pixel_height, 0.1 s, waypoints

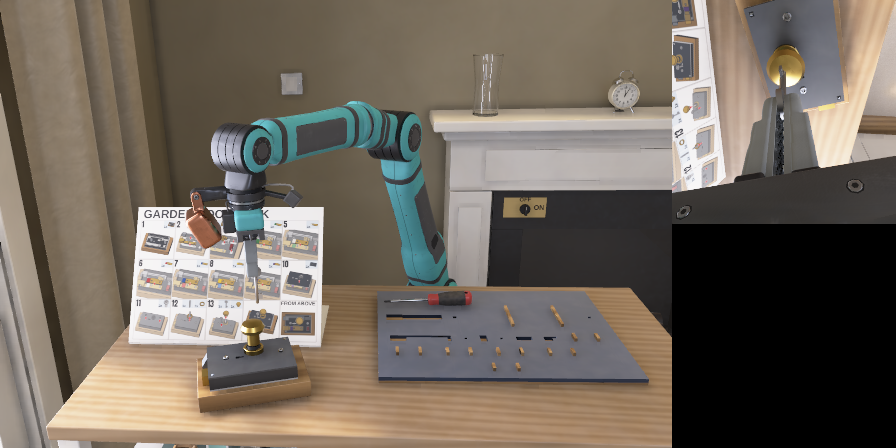R -166 448 1049, 0 100 0, 21 0 -98, 3. Camera 681, -1 33 94, 100 3 0

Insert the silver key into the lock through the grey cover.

R229287207500498500497
